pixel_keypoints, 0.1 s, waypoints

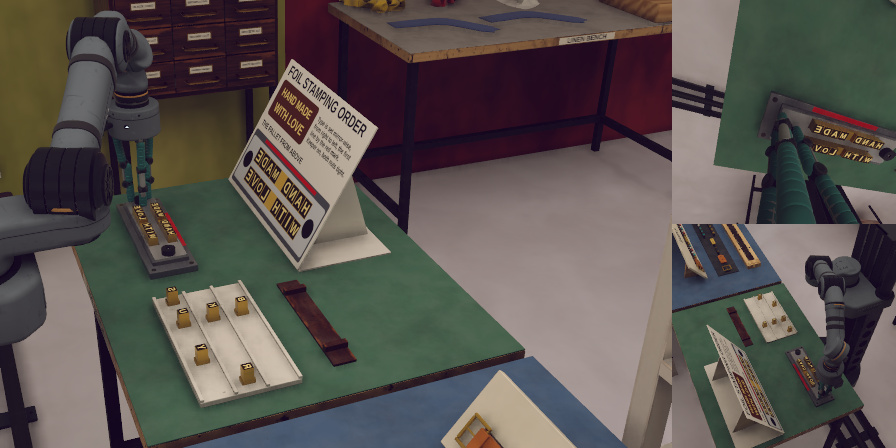R -397 -58 1847, -2 89 46, 100 5 -6, 23. Base. Camera 853, 2 -88 -47

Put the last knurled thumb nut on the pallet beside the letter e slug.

R300375500298455502312459498 B500501500
